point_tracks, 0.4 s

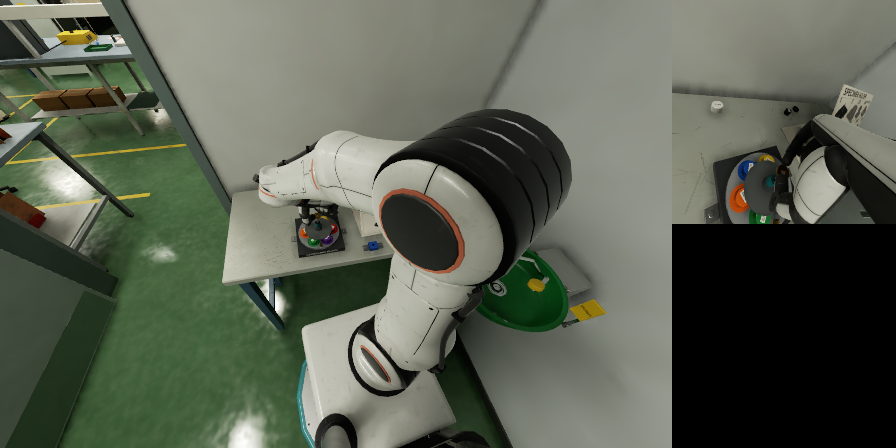R -64 -26 784, -1 60 80, 62 -62 48, 8, tips 25 46 155, 26 86 157, 9 64 89, -14 61 80, -31 59 72. Base. Head -16 52. Camera 717, 0 -61 -79
0: (314.4, 190.9, 0.688)
1: (314.0, 217.9, 0.778)
2: (319.2, 213.2, 0.791)
3: (0.025, 0.046, 0.155)
4: (0.026, 0.086, 0.157)
5: (0.009, 0.064, 0.089)
6: (-0.014, 0.061, 0.080)
7: (-0.031, 0.059, 0.072)
base: (0.000, 0.000, 0.000)
head: (-0.287, 0.915)

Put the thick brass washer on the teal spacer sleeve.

0: (314.6, 192.0, 0.688)
1: (315.1, 218.4, 0.778)
2: (318.9, 214.9, 0.788)
3: (0.024, 0.051, 0.153)
4: (0.026, 0.080, 0.154)
6: (-0.014, 0.062, 0.079)
7: (-0.030, 0.059, 0.072)
base: (0.000, 0.000, 0.001)
